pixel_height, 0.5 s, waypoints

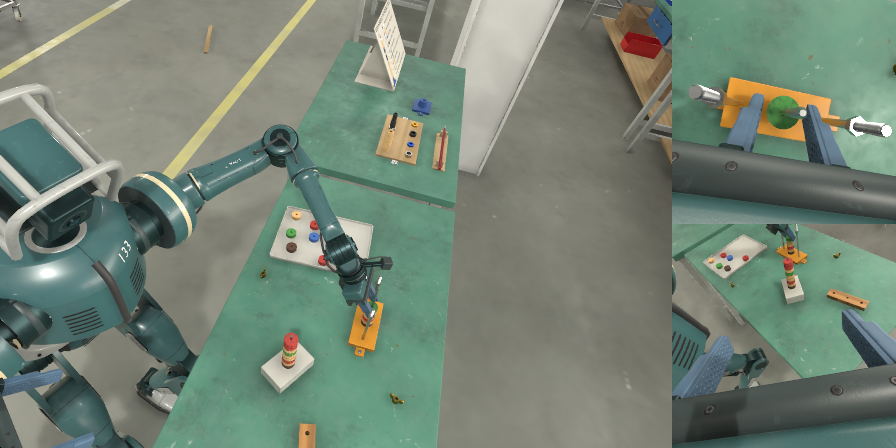R -295 691 247, 66 50 56, 66 -4 -75, 110. L 223 951 633, 50 86 -12, -24 0 -97, 41. Base. Camera 1045, 10 72 69, 99 -14 0

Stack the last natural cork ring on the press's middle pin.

R066407354 L346287095500491501500 B500500500
